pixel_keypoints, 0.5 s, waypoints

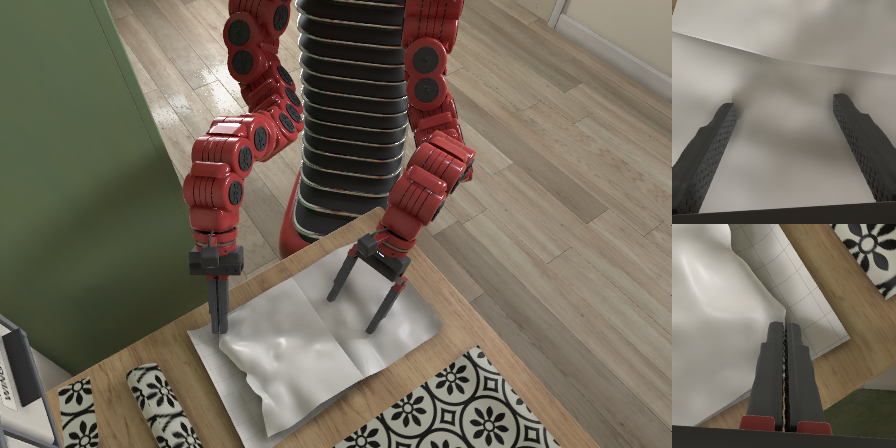R -197 172 809, -2 96 26, -100 -1 -4, 2. L 29 153 843, -43 83 36, -75 -55 38, 80. Camera 1595, 0 -57 -82

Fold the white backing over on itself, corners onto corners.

R381548494388649494378649495 L546552512494607512537658513
